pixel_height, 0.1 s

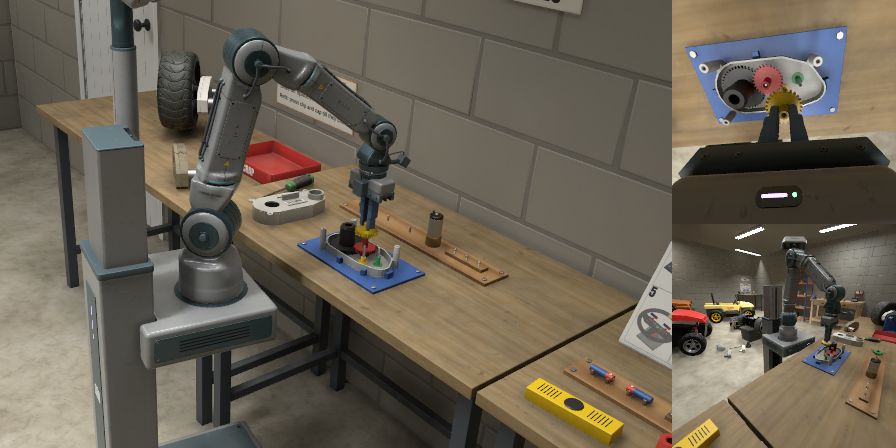R 129 768 1682, -1 100 0, 62 1 -79, 13. Base. Camera 888, 3 42 91, 100 -7 0

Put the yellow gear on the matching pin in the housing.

R366227104500500500487 B500500500
